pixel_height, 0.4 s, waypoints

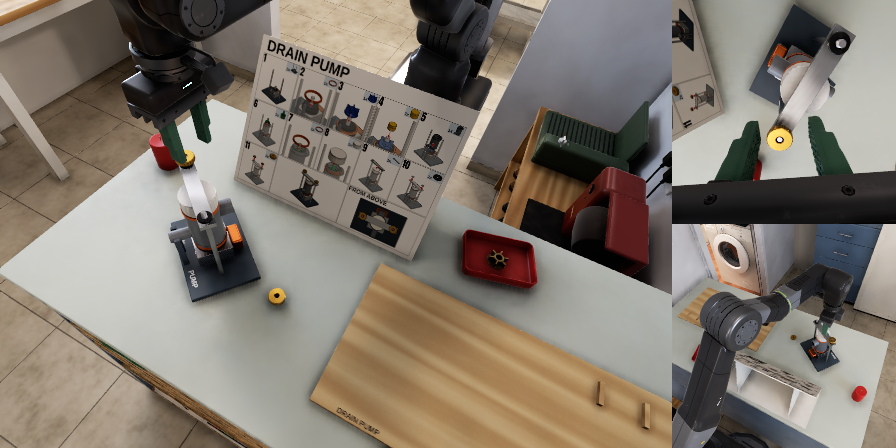R -177 398 426, 0 100 0, -50 0 -87, 42. Base. Camera 646, 7 80 59, 100 -9 0

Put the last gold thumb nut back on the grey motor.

R231183239500440500500 B500500500
